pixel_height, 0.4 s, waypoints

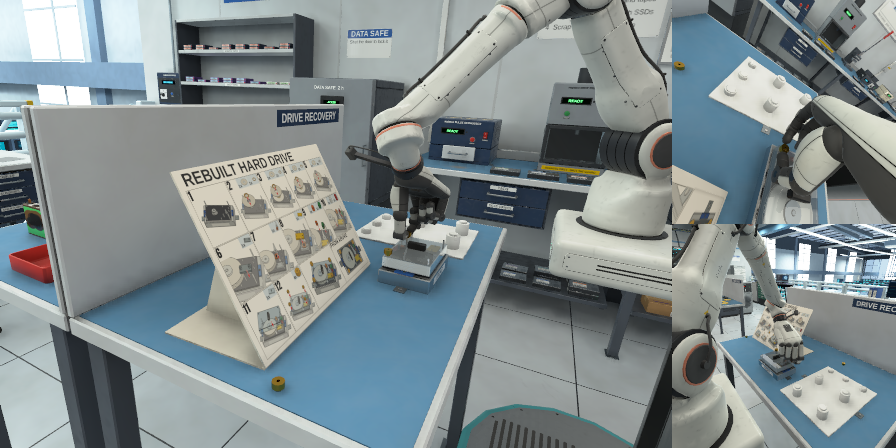R 185 318 895, 2 100 1, 58 -2 81, 7, tips 24 46 155, 26 87 156, 9 61 100, -14 58 86, -31 57 78. Base. Camera 369, 1 31 95, 100 -4 0

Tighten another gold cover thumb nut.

R408236053501451501501t500500500i500500500m499501506r500498506l501499507 B500500500
